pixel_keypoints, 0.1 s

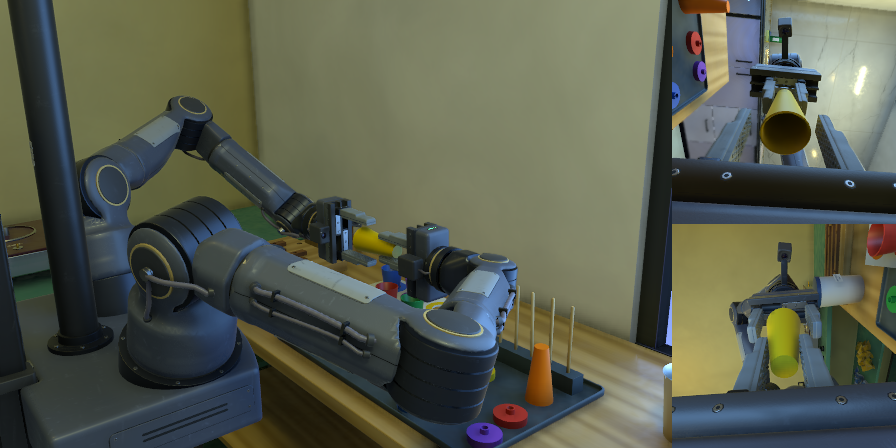R 85 39 1131, -58 -20 79, 4 96 28, 29. L 54 30 1172, 58 20 -79, -3 -96 -28, 62. Base. Camera 1380, -4 -96 -28

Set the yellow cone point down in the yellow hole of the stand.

R601561500550515501550553499 L490503500530500503531548497 B500500500
